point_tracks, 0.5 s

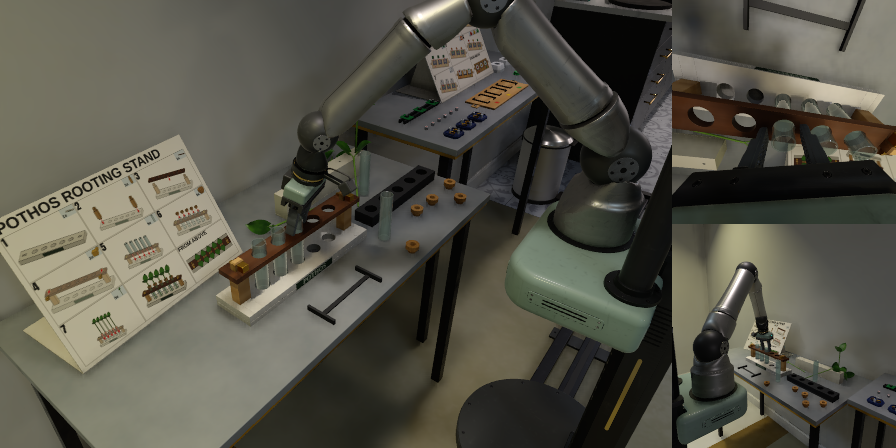R -83 -2 1094, -23 75 63, -39 52 -76, 42. Camera 1523, 0 -82 -57
0: (306.5, 176.4, 1.019)
1: (302.0, 214.4, 1.118)
2: (289.0, 229.6, 1.071)

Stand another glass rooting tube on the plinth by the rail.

0: (313.4, 160.3, 1.001)
1: (309.3, 200.6, 1.100)
2: (295.8, 215.3, 1.054)
